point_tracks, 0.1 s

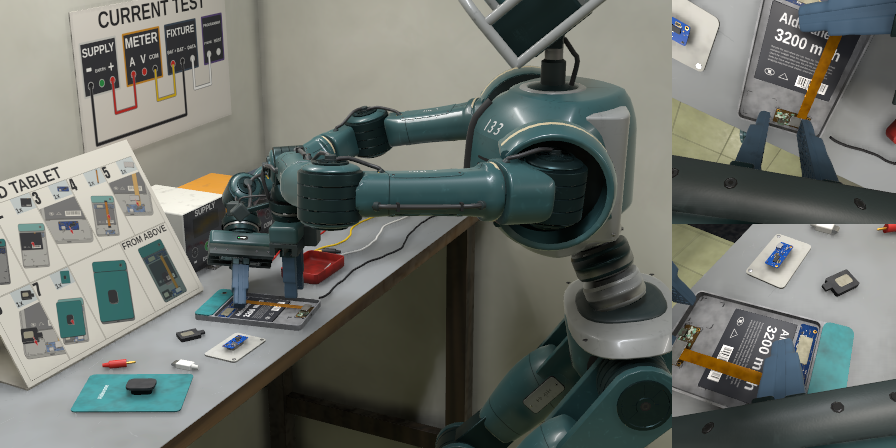R -164 129 1754, 2 88 -47, -98 -7 -18, 0. L -70 104 1717, 3 95 31, 22 -31 93, 30. Base. Camera 704, -3 -95 -32
0: (240.0, 236.3, 1.811)
1: (244.5, 299.3, 1.756)
2: (232.8, 298.6, 1.753)
10: (290.3, 216.7, 1.680)
11: (296.9, 279.9, 1.740)
12: (289.3, 290.8, 1.694)
base: (0.000, 0.000, 0.000)

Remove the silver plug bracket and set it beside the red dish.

0: (240.5, 240.0, 1.813)
1: (245.4, 303.3, 1.759)
2: (233.6, 302.7, 1.756)
10: (296.8, 218.9, 1.701)
11: (304.5, 281.0, 1.762)
12: (294.8, 292.0, 1.717)
